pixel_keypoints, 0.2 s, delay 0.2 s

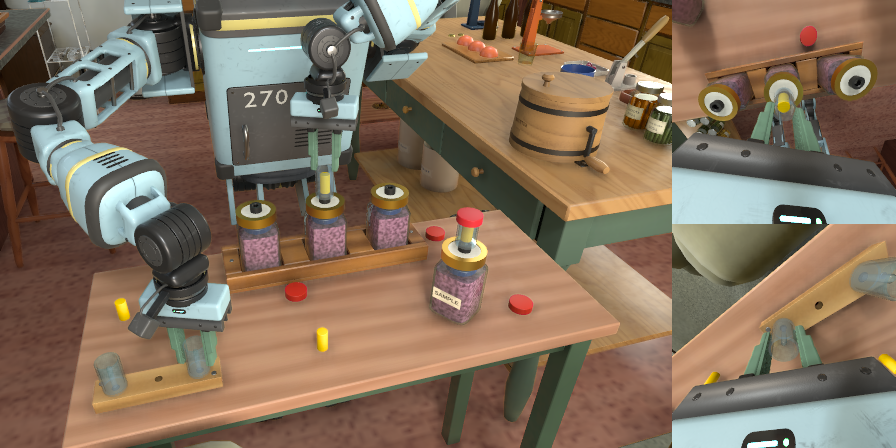R -206 193 760, -1 84 54, -99 -6 9, 33. L -20 -111 930, -1 85 53, -99 -8 11, 27. Base. Camera 627, 0 -84 -54

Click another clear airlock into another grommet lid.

R347589490374686492346682491 L488301493
